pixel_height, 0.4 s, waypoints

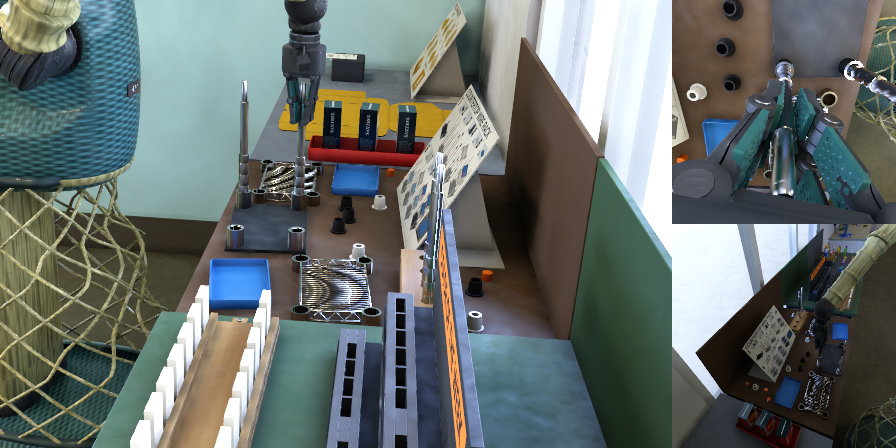R -47 529 1907, 0 100 0, -96 0 28, 12. Base. Camera 753, 2 38 93, 100 -5 0

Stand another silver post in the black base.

R301114222500500500528 B500500500
